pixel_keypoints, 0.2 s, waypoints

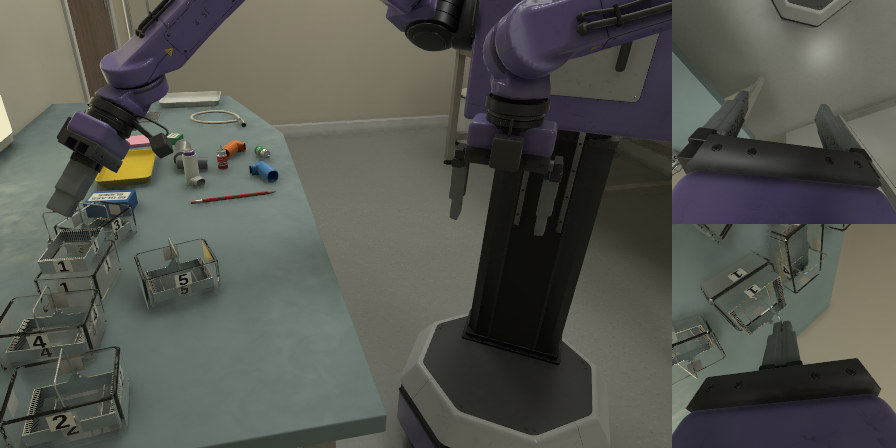R -375 -26 663, -42 90 -15, 9 -12 -99, 1. L 208 -12 622, 0 88 47, 91 20 -36, 94. Camera 431, 0 -88 -47

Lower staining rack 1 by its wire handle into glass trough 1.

R277409533239520533234519541 L675349500
